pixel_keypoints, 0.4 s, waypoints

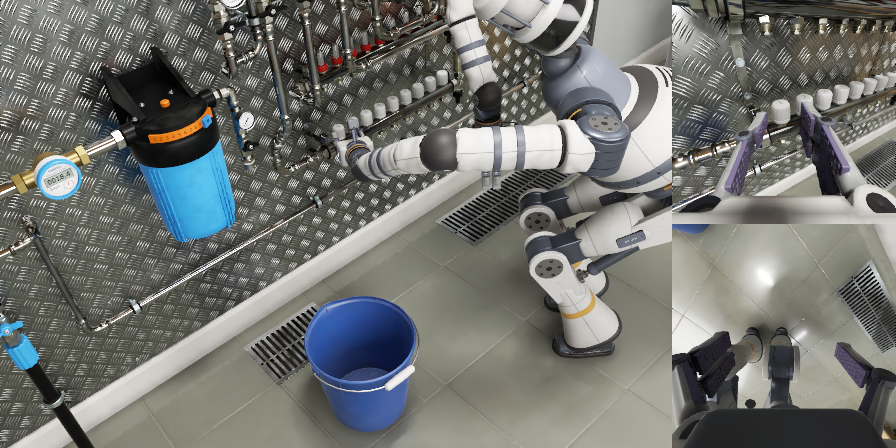R 401 -132 1675, 18 76 63, 11 -65 75, 120. L 25 -231 1680, -19 -44 88, 97 -21 11, 42. Camera 1498, -12 -76 -64

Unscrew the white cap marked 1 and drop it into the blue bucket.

R650366500 L510380535513352532491360533
